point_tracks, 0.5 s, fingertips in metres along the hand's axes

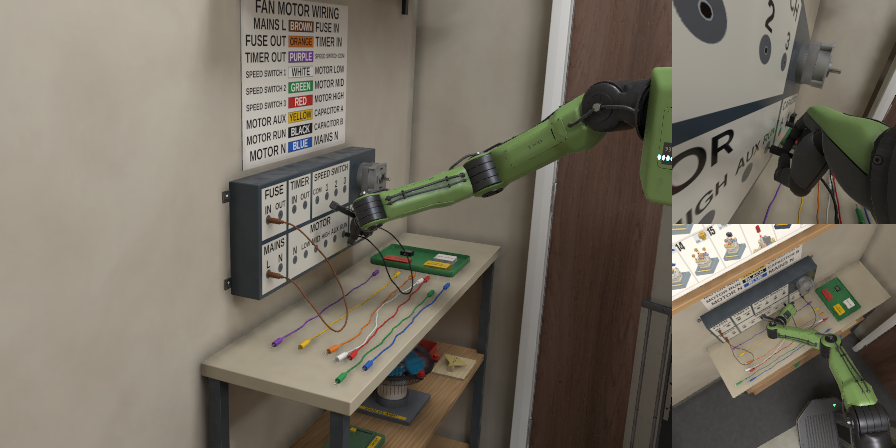R 45 39 1808, -29 68 67, 36 -57 74, 0, tips 18 37 104, 19 57 107, 7 43 71, -10 40 63. Base. Camera 647, 2 -97 -25
0: (367.3, 205.5, 1.728)
1: (351.1, 240.1, 1.800)
2: (353.7, 235.7, 1.815)
3 thumb: (0.018, 0.037, 0.104)
4 index: (0.019, 0.057, 0.107)
5 middle: (0.007, 0.043, 0.071)
6 ring: (-0.010, 0.040, 0.063)
base: (0.000, 0.000, 0.000)

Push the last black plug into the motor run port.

0: (365.4, 203.0, 1.731)
1: (348.2, 238.3, 1.800)
2: (350.9, 234.0, 1.815)
3 thumb: (0.020, 0.054, 0.094)
4 index: (0.023, 0.039, 0.095)
5 middle: (0.007, 0.043, 0.066)
6 ring: (-0.010, 0.041, 0.057)
